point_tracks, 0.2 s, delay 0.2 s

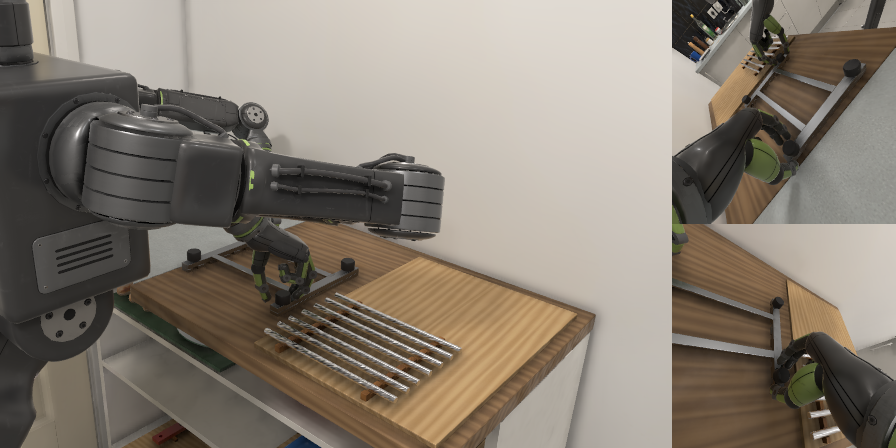R -90 111 1043, -4 93 37, 91 -12 40, 33, tips 16 23 125, 23 70 125, 6 71 126, -10 40 63, -22 39 57. L -151 6 1303, -4 93 37, -48 -34 81, 33, tips 16 -23 125, 24 -72 126, 6 -70 125, -10 -41 62, -21 -38 57. Base. Camera 524, 4 -93 -37
0: (280.7, 223.0, 0.999)
1: (264.7, 293.3, 1.033)
2: (295.1, 288.1, 1.054)
3: (0.016, 0.023, 0.125)
4: (0.023, 0.070, 0.125)
5: (0.006, 0.071, 0.126)
6: (-0.010, 0.040, 0.063)
7: (-0.022, 0.039, 0.057)
10: (261.3, 169.8, 1.259)
11: (256.6, 221.5, 1.324)
12: (266.7, 230.4, 1.281)
13: (0.016, -0.023, 0.125)
14: (0.024, -0.072, 0.126)
15: (0.006, -0.070, 0.125)
16: (-0.010, -0.041, 0.062)
17: (-0.021, -0.038, 0.057)
base: (0.000, 0.000, 0.000)

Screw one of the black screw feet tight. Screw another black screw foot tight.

0: (281.1, 223.0, 0.998)
1: (265.3, 293.8, 1.031)
2: (295.1, 287.6, 1.055)
3: (0.016, 0.022, 0.125)
4: (0.023, 0.070, 0.126)
6: (-0.010, 0.040, 0.066)
7: (-0.021, 0.039, 0.059)
10: (261.2, 169.9, 1.259)
11: (255.6, 221.8, 1.323)
12: (267.4, 230.4, 1.282)
14: (0.024, -0.071, 0.126)
16: (-0.010, -0.041, 0.065)
17: (-0.021, -0.039, 0.058)
